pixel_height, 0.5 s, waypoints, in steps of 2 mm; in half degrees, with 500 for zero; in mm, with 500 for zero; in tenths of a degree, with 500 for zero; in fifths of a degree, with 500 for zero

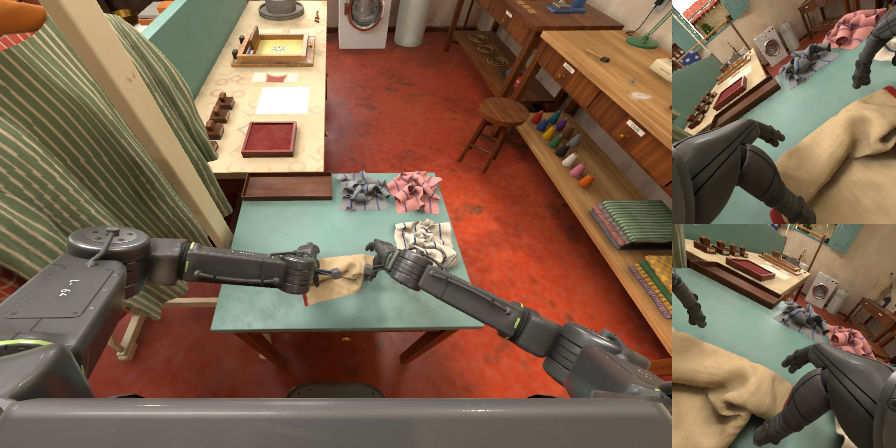R 96 662 338, -29 96 2, 5 0 100, 78, tips 13 -6 104, 20 84 105, 6 85 105, -8 34 55, -18 33 50. L -55 660 325, 13 99 1, 10 -1 -100, 81, tips 12 10 103, 20 -89 104, 6 -90 105, -8 -33 55, -18 -33 50. Base. Head 0 54. Camera 1499, 0 82 58, 100 0 0

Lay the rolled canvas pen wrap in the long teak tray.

R369266406500501500499t500500500i500499500m500500500r500500500l500500500 L315270407500500500500t500500500i500500500m500500500r500500500l500500500 B500500500 E501500
